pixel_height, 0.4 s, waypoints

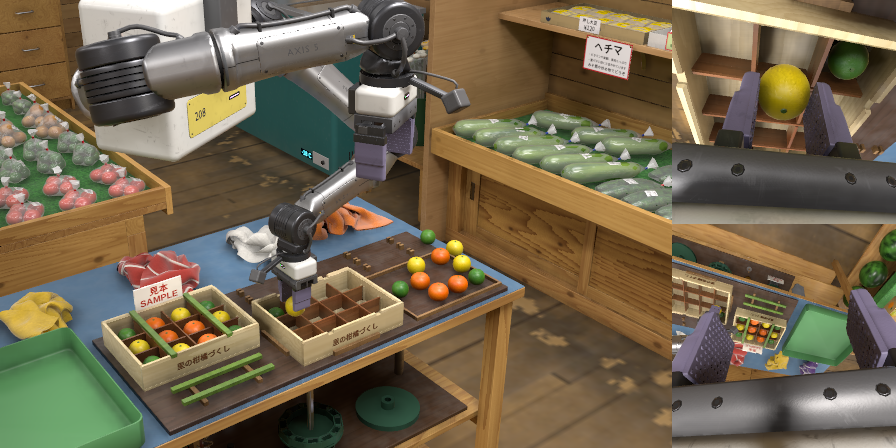R 64 410 1055, 0 100 0, -40 0 -92, 94. L -89 909 1524, 0 100 0, -59 0 81, 38. Base. Camera 1019, 0 44 90, 100 0 0

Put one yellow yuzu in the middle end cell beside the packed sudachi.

R384155608500500500500 L290315070500500500498 B500500500
